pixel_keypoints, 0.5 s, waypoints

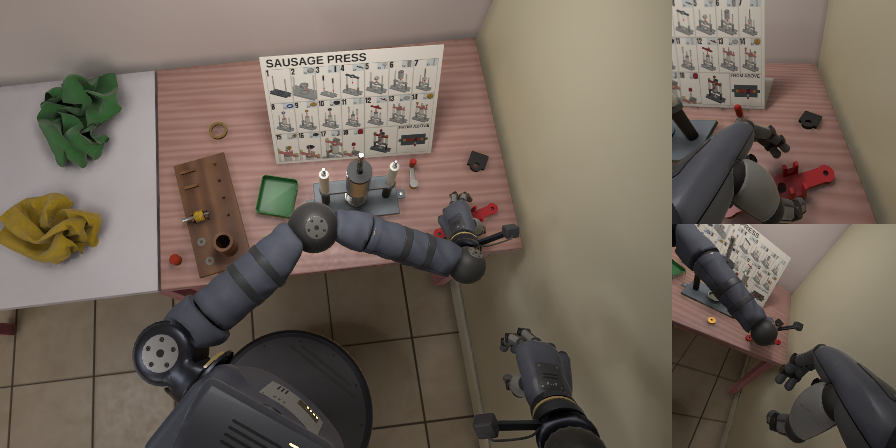R 284 227 765, 0 27 96, 15 -95 27, 33, tips 15 23 125, 24 71 125, 6 71 125, -10 41 66, -22 39 59. L 323 -22 1101, 52 -2 85, 44 87 -24, 59, tips 15 -10 124, 24 -84 126, 7 -84 125, -10 -40 66, -22 -39 60. Base. Camera 1869, 0 -27 -96

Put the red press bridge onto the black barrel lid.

R702708500671731500673681500t500499500i500501500m500500500r500500500l500500500 L616491533638508532625474528t500492500i500509500m500510500r500500500l500500500 B500500500
